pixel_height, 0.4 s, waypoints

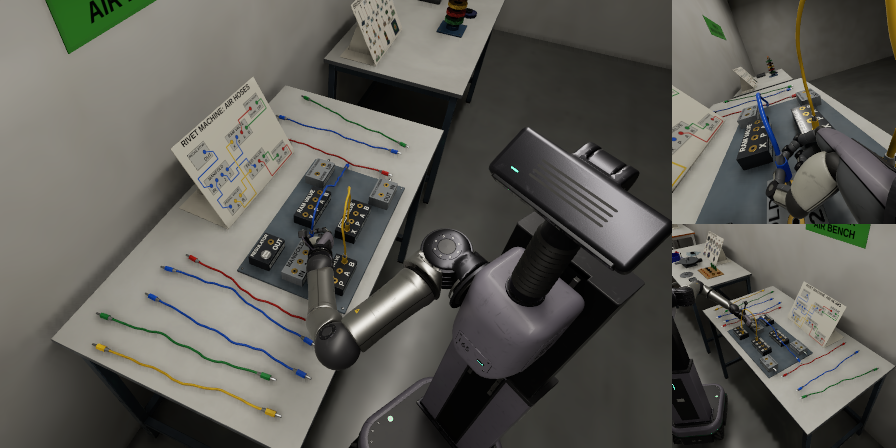R -35 1037 854, -60 47 65, 77 13 62, 2, tips 14 28 89, 17 47 92, 6 38 52, -8 36 47. Base. Camera 1118, 3 76 65, 100 -4 0

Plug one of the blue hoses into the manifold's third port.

R309233081500500500498t502511496i501488492m500500500r500500500 B500500500
